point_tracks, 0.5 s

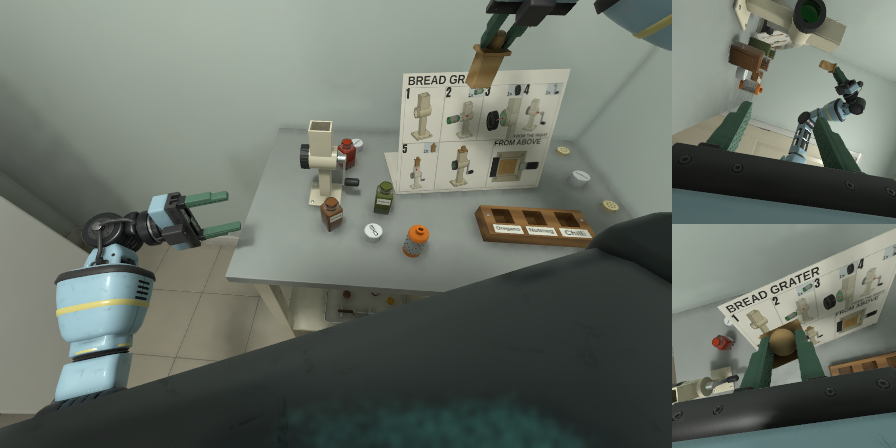R 283 -325 445, 7 4 100, 99 9 -8, 26. L -220 -23 519, 96 -22 17, -3 -70 -71, 72. Base. Camera 535, 0 -60 -80
0: (549.3, -34.8, 0.325)
1: (482.9, 37.0, 0.447)
2: (510.5, 37.9, 0.443)
10: (164.4, 224.2, 0.499)
11: (219.5, 193.8, 0.486)
12: (234.6, 227.1, 0.552)
base: (0.000, 0.000, 0.000)

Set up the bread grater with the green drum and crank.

0: (427.8, -13.4, 0.332)
1: (401.3, 51.5, 0.453)
2: (421.8, 52.9, 0.449)
10: (164.8, 224.8, 0.500)
11: (219.8, 194.4, 0.487)
12: (234.9, 227.6, 0.553)
